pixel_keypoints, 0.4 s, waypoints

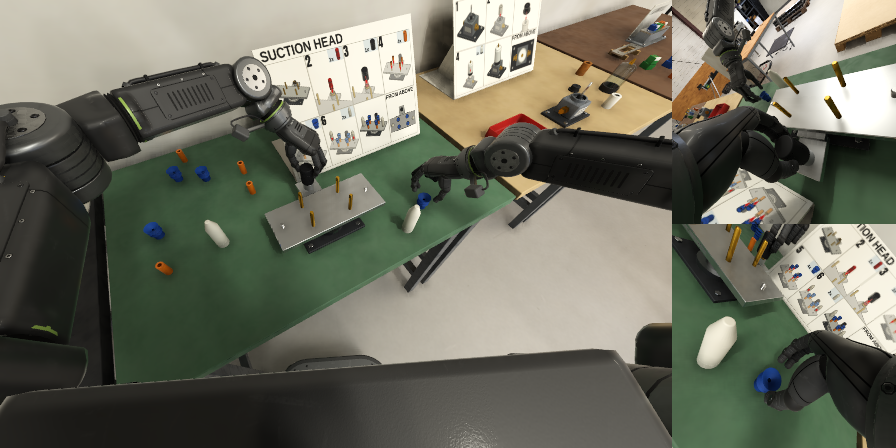R 215 -75 593, 0 54 84, -72 -58 37, 41, tips 13 12 104, 20 66 106, 5 67 105, -8 34 55, -18 33 50. L -69 -124 573, -1 54 84, -97 -19 11, 24, tips 12 -23 104, 20 -60 106, 5 -58 105, -8 -34 49, -18 -34 45. Base. Camera 507, 0 -54 -84

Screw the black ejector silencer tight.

R607392498601463496577440501t500500500i500500500m500500500r500500500l500500499 L464349499460411507478424491t503504500i500499500m500497501r500501500l500501500
